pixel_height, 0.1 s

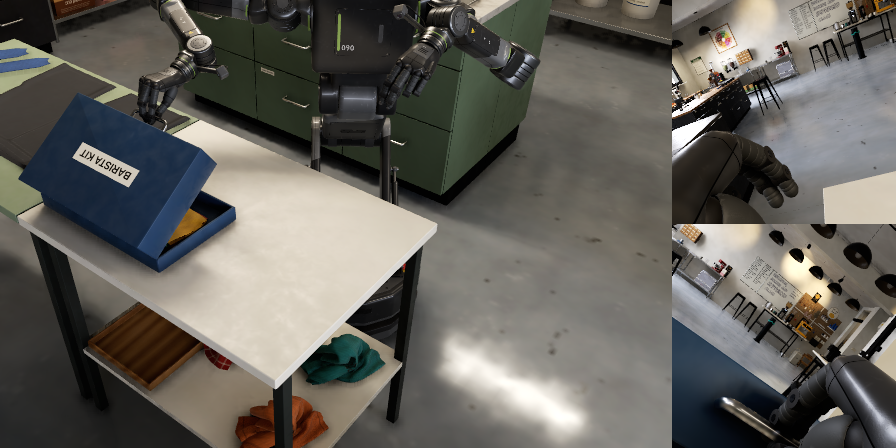R -423 809 1441, -35 81 -48, -48 -59 -65, 0, tips 14 40 123, 24 51 126, 6 49 124, -10 43 55, -22 42 51. L 134 662 1288, -42 86 -28, 29 42 86, 32, tips 15 -23 124, 24 -70 125, 6 -70 126, -10 -40 66, -21 -39 59. Base. Camera 1044, 2 61 79, 100 -3 0

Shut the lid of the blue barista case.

R157123210502500500500t502516493i497490496m500496498r500500500l501499501 L389099382500500500499t500500500i500500500m500500500r500500500l500500500 B500500500
